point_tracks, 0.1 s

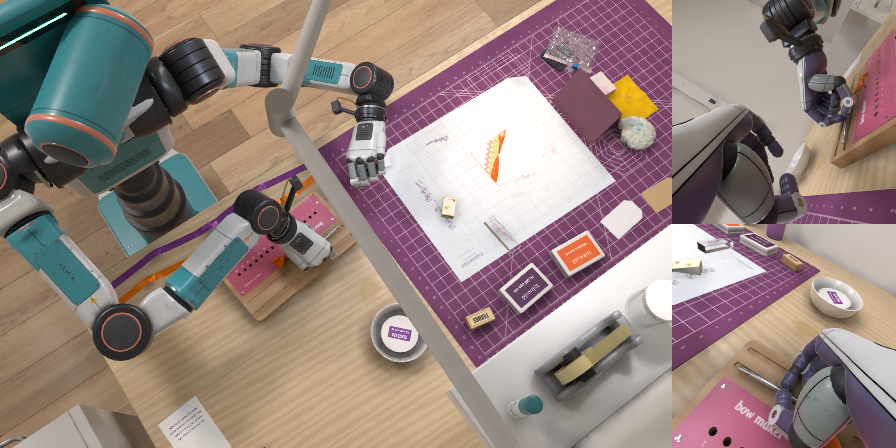R -33 41 1415, 14 3 99, 74 67 -12, 0, tips 18 39 104, 20 53 102, 7 33 73, -8 28 67, -17 30 59. L 63 -77 1389, 19 88 45, 32 -48 81, 7, tips 18 -29 104, 18 -67 105, 7 -36 86, -8 -31 79, -18 -32 70. Camera 1372, 0 -33 -94
0: (309.8, 242.4, 1.297)
1: (316.2, 239.0, 1.417)
2: (323.1, 245.3, 1.414)
3: (0.018, 0.039, 0.104)
4: (0.020, 0.053, 0.102)
5: (0.007, 0.033, 0.073)
6: (-0.008, 0.028, 0.067)
7: (-0.017, 0.030, 0.059)
10: (355.2, 133.0, 1.335)
11: (366.9, 183.7, 1.400)
12: (363.1, 189.4, 1.378)
13: (0.018, -0.029, 0.104)
14: (0.018, -0.067, 0.105)
15: (0.007, -0.036, 0.086)
16: (-0.008, -0.031, 0.079)
17: (-0.018, -0.032, 0.070)

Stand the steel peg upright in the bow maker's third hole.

0: (309.4, 237.4, 1.290)
1: (315.6, 239.7, 1.410)
2: (323.1, 245.0, 1.407)
3: (0.018, 0.042, 0.102)
4: (0.020, 0.051, 0.101)
5: (0.007, 0.034, 0.076)
6: (-0.008, 0.029, 0.067)
7: (-0.016, 0.031, 0.062)
10: (355.2, 133.1, 1.335)
11: (366.8, 183.8, 1.400)
12: (363.2, 189.5, 1.378)
15: (0.006, -0.036, 0.087)
16: (-0.008, -0.031, 0.078)
17: (-0.018, -0.032, 0.071)
